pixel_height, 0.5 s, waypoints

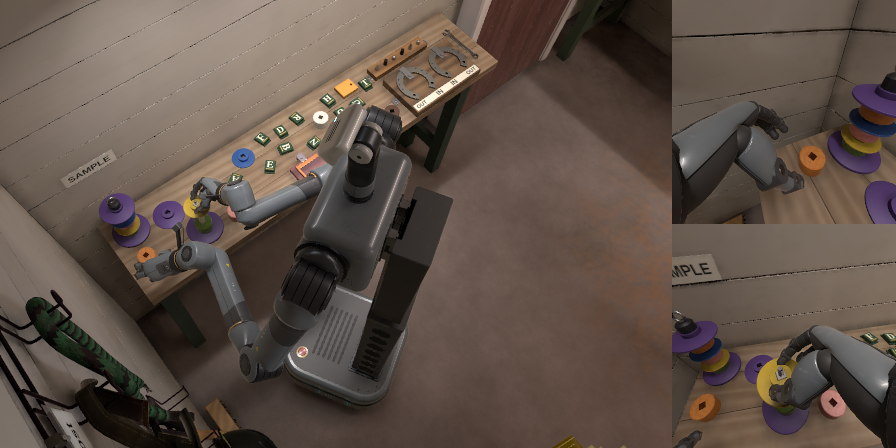R -350 1513 794, -56 80 -24, -24 12 96, 18, tips 18 22 124, 25 69 124, 6 45 64, -14 43 56. L -471 1575 635, -33 82 47, 82 0 57, 68, tips 17 -4 124, 27 -89 125, 6 -89 125, -13 -40 67. Base. Camera 1685, 4 90 44, 100 -4 0

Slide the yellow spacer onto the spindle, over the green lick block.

R201214093500500500485t501508499i499493498m500500500r500500500 L153259110500500500501t500501500i500500500m500500500r500500500 B500500500
